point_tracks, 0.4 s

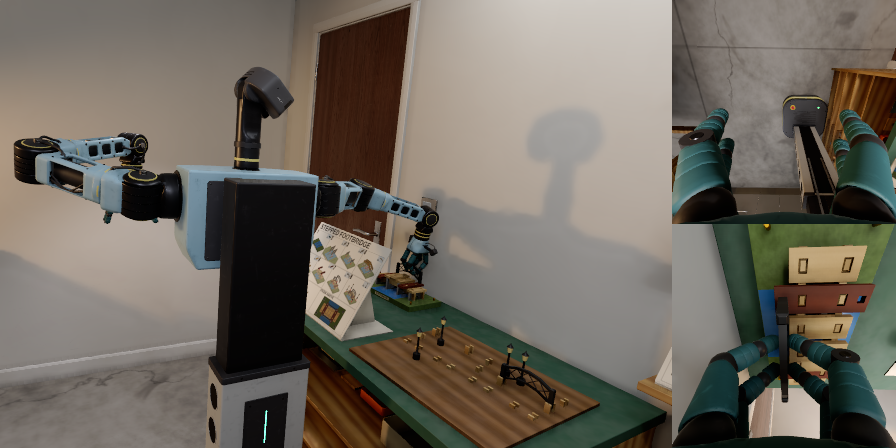R 291 175 1752, -19 92 34, -84 2 -54, 6, tips 18 -11 129, 19 11 129, -19 11 130, -19 -11 130. L -621 -19 1389, -9 98 18, 85 -2 52, 112, tips 19 66 131, 19 -66 131, -19 -66 131, -19 66 131. Base. Camera 567, 9 -98 -18
0: (419.2, 240.3, 1.711)
1: (413.6, 268.5, 1.759)
2: (408.6, 269.0, 1.745)
3: (0.018, -0.011, 0.129)
4: (0.019, 0.011, 0.129)
5: (-0.019, 0.011, 0.130)
6: (-0.019, -0.011, 0.130)
10: (130.6, 177.4, 1.367)
11: (153.2, 216.7, 1.423)
12: (106.0, 217.1, 1.354)
13: (0.019, 0.066, 0.131)
14: (0.019, -0.066, 0.131)
15: (-0.019, -0.066, 0.131)
16: (-0.019, 0.066, 0.131)
base: (0.000, 0.000, 0.000)

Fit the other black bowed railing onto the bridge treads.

0: (419.2, 240.3, 1.711)
1: (415.0, 268.3, 1.763)
2: (407.2, 269.1, 1.741)
3: (0.019, -0.018, 0.131)
4: (0.019, 0.018, 0.130)
5: (-0.019, 0.018, 0.131)
6: (-0.019, -0.019, 0.131)
10: (130.6, 177.4, 1.367)
11: (153.2, 216.7, 1.423)
12: (105.9, 217.1, 1.354)
